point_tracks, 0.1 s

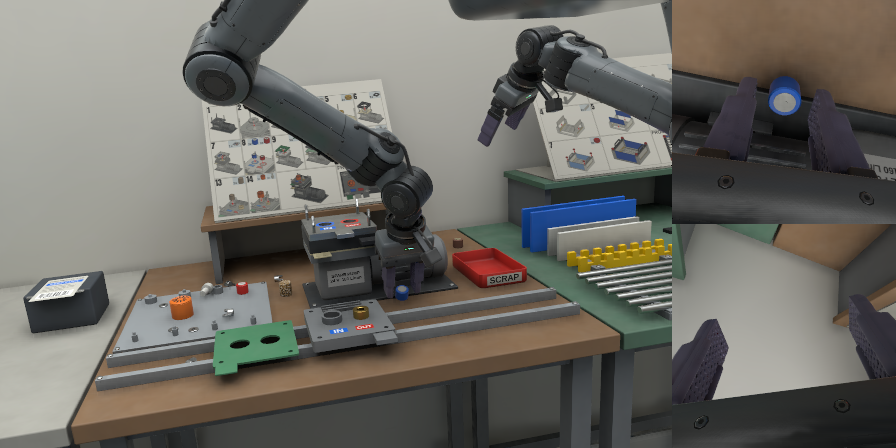R 357 -205 1225, -15 65 75, -73 44 -53, 94. L 124 117 1049, 3 82 57, -97 15 -17, 42. Base. Camera 1268, -9 -97 -24
0: (520.2, 83.5, 1.135)
1: (512.7, 120.3, 1.255)
2: (482.8, 138.5, 1.194)
10: (403.8, 233.5, 0.980)
11: (385.3, 288.1, 1.044)
12: (416.7, 282.5, 1.054)
base: (0.000, 0.000, 0.000)

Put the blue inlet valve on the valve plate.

0: (520.1, 83.7, 1.135)
1: (512.6, 120.5, 1.255)
2: (482.8, 138.7, 1.194)
10: (403.4, 235.6, 0.982)
11: (385.0, 290.0, 1.045)
12: (416.3, 284.4, 1.056)
